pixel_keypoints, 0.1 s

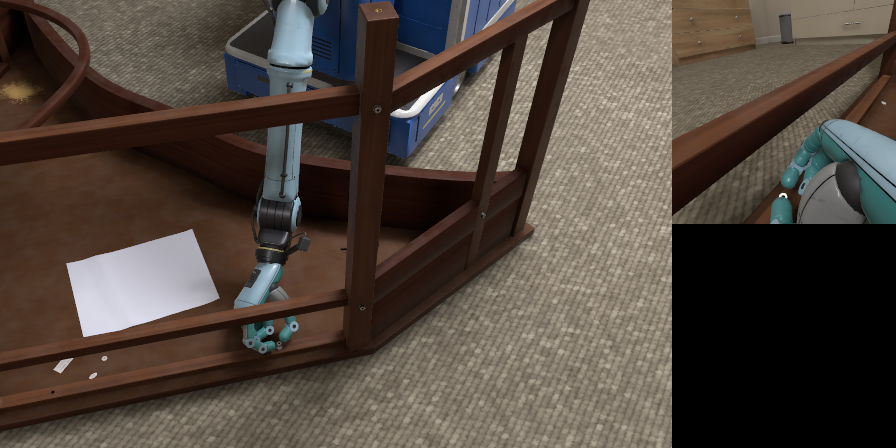R -111 238 1484, 38 90 22, -78 44 -45, 4, tips 21 40 128, 21 72 130, 8 51 85, -12 49 73, -26 46 67. Camera 1287, 2 -69 -72

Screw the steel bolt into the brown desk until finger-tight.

R411608494447672503437687499t500500500i500500500m500501503r500500501l501500502
